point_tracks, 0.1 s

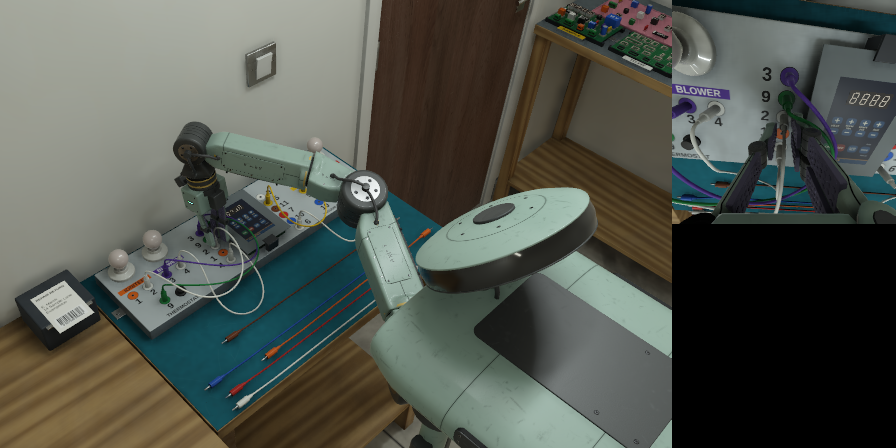R -272 25 1643, 8 77 63, 62 -53 57, 18. Base. Camera 2112, 5 -71 -70
0: (204.2, 191.7, 1.568)
1: (208.1, 238.9, 1.633)
2: (220.3, 229.8, 1.654)
base: (0.000, 0.000, 0.000)

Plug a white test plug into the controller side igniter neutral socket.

0: (204.0, 183.4, 1.549)
1: (207.9, 231.5, 1.614)
2: (220.2, 222.4, 1.636)
